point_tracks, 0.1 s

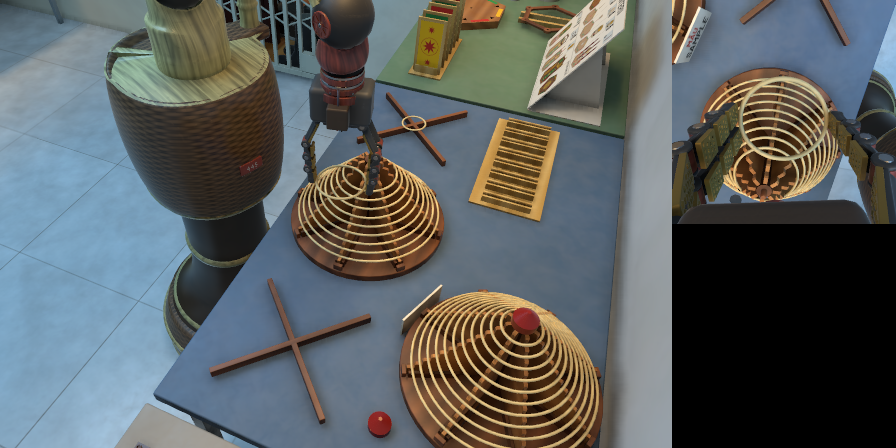R 9 -81 870, 0 69 72, -98 -13 12, 88. Base. Camera 825, 0 -68 -73
0: (341.0, 116.0, 0.784)
1: (371.6, 179.0, 0.864)
2: (309.4, 171.7, 0.877)
base: (0.000, 0.000, 0.000)

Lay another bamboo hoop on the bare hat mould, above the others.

0: (355.7, 98.3, 0.817)
1: (381.1, 158.8, 0.901)
2: (326.1, 154.7, 0.909)
